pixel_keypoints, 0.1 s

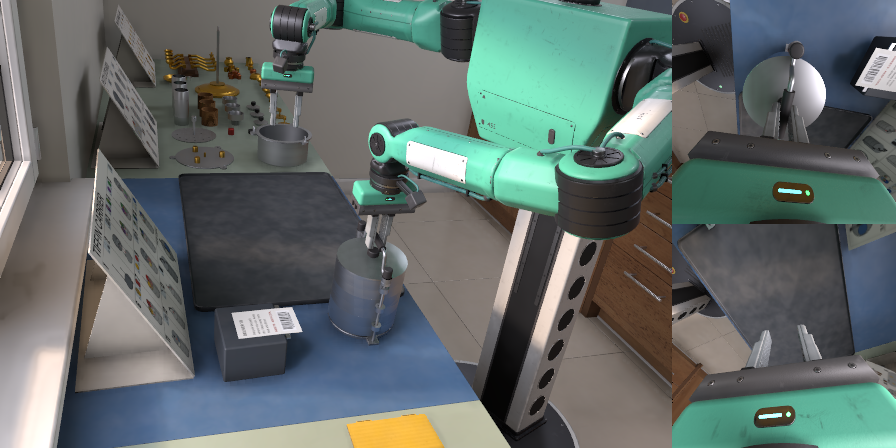R -115 -233 1363, -11 88 46, -99 -7 -9, 40. L 76 32 1155, -13 84 53, -95 5 -30, 13. Base. Camera 1504, 10 -88 -46

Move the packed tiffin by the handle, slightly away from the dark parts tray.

R452264500 L549438499534521501544521498 B500500500
